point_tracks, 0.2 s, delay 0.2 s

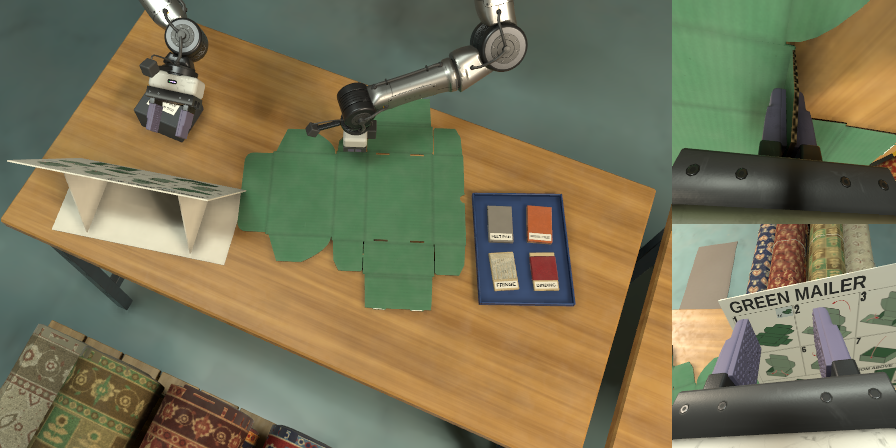R -326 -185 1303, -22 97 3, -97 -23 11, 49. L 46 -189 1617, 1 39 92, 5 -92 39, 3. Base. Camera 1449, -1 -39 -92
0: (180.0, 66.6, 1.299)
1: (183.4, 131.1, 1.299)
2: (149.8, 123.7, 1.307)
10: (354.9, 117.3, 1.506)
11: (354.1, 140.1, 1.621)
12: (353.8, 148.3, 1.612)
base: (0.000, 0.000, 0.000)

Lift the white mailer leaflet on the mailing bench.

0: (179.9, 66.6, 1.299)
1: (183.3, 131.1, 1.299)
2: (149.7, 123.6, 1.307)
10: (365.9, 122.0, 1.501)
11: (364.4, 144.9, 1.615)
12: (364.0, 152.2, 1.608)
base: (0.000, -0.028, 0.006)
